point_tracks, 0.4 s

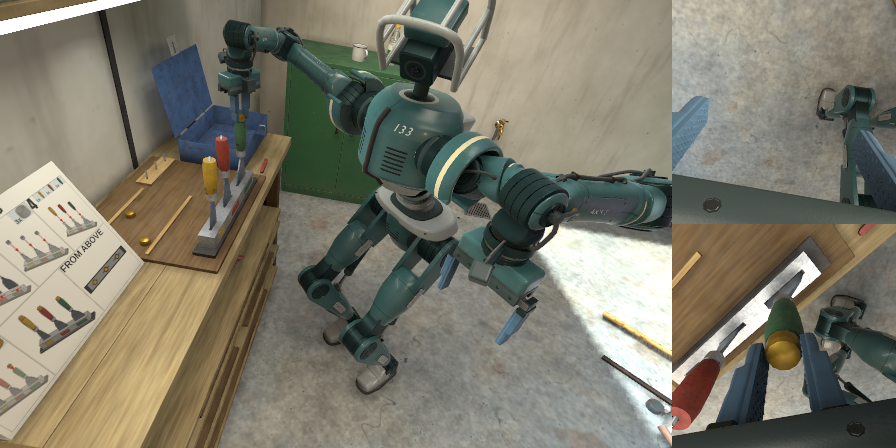R -270 -307 1060, -14 78 61, 57 -44 69, 26. L 216 132 594, -13 78 61, -55 -57 61, 110. Base. Camera 1481, 13 -78 -61
0: (238.6, 70.7, 0.987)
1: (233.2, 116.3, 1.044)
2: (245.3, 112.3, 1.076)
10: (502.4, 250.6, 0.521)
11: (441.9, 279.0, 0.634)
12: (505.4, 337.4, 0.555)
base: (0.000, 0.000, 0.000)

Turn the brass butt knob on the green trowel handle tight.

0: (238.3, 71.1, 0.987)
1: (235.5, 114.4, 1.059)
2: (242.8, 114.9, 1.063)
10: (502.2, 250.6, 0.521)
11: (441.7, 279.0, 0.634)
12: (505.2, 337.4, 0.555)
